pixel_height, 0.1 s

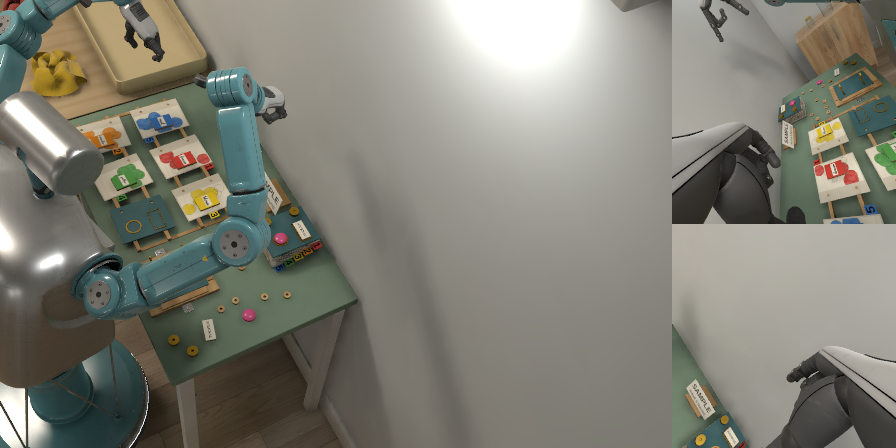R -4 1199 1049, 0 100 0, 71 0 71, 72, tips 15 -12 123, 16 106 124, 6 44 74. L -307 1367 1401, 0 100 0, -81 0 58, 33, tips 15 -14 109, 15 -80 110, 6 -44 74. Base. Camera 1665, 10 82 56, 99 -12 0

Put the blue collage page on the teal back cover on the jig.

R262126467500500500499t500500500i500500500m500500500 L144053299500500500501t500500500i500500500m500500500 B517505500
